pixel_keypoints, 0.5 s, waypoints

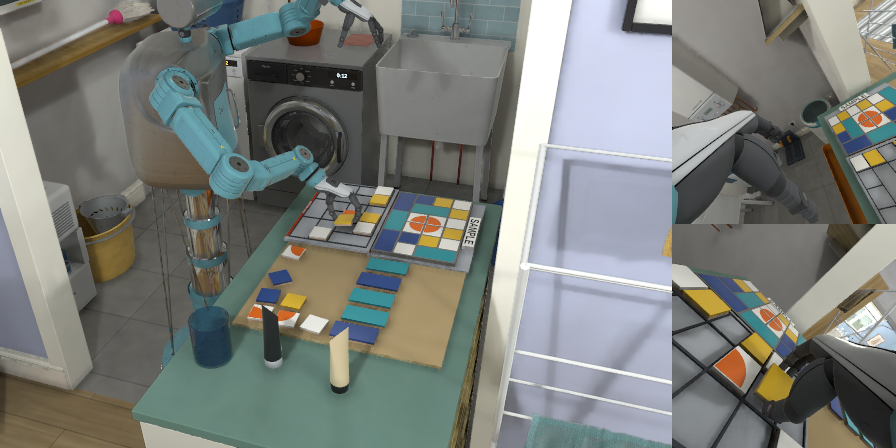R 27 -22 1989, 18 88 43, 93 -2 -36, 48, tips 15 15 124, 21 79 125, 4 79 125. L 72 -548 2014, 1 85 52, -100 -1 4, 96, tips 15 12 123, 21 -106 124, 4 -106 125. Base. Camera 1084, -1 -85 -52

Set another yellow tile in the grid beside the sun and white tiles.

R501439503499493502517492504t501517497i500490499m500493499 L523170500 B500501500
